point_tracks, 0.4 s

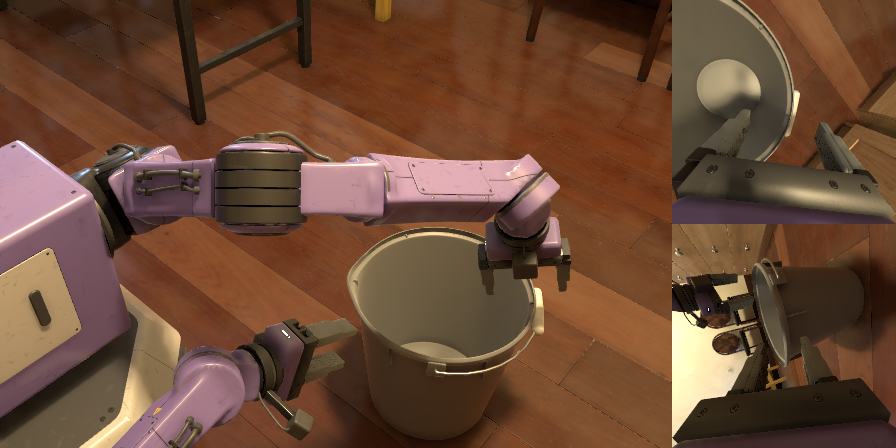R 2 165 950, 72 -11 69, -28 86 43, 46. L 276 84 1018, 24 59 77, 97 -8 -24, 91. Camera 1048, 0 -74 -67
0: (267.4, 365.9, 0.868)
1: (343.6, 324.6, 0.936)
2: (329.9, 362.5, 0.965)
10: (521.3, 232.8, 0.926)
11: (564.0, 278.1, 1.005)
12: (485.5, 282.4, 1.032)

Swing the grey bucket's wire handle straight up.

0: (286.3, 360.5, 0.893)
1: (360.2, 321.7, 0.960)
2: (346.1, 358.5, 0.988)
10: (544.7, 260.9, 0.942)
11: (562.5, 304.8, 1.039)
12: (487.5, 293.6, 1.049)
